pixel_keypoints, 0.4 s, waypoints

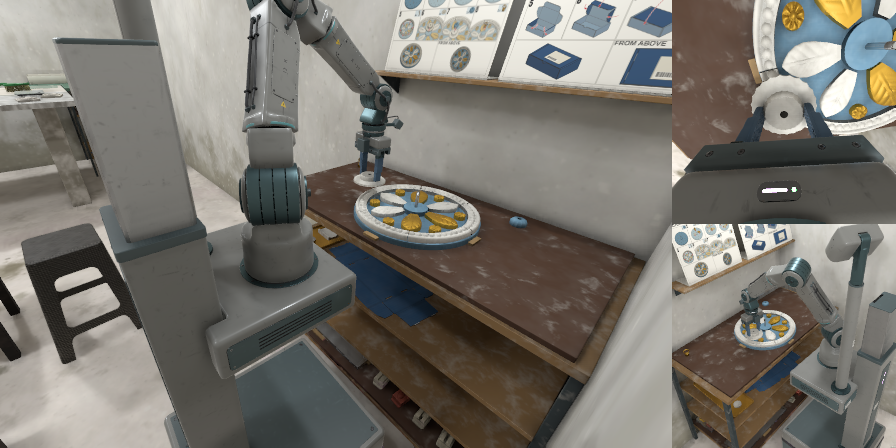R 105 -155 980, -2 87 49, 55 42 -72, 57. Base. Camera 458, 2 -87 -49

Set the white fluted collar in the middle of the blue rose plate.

R567355442553413443570422448 B500500500
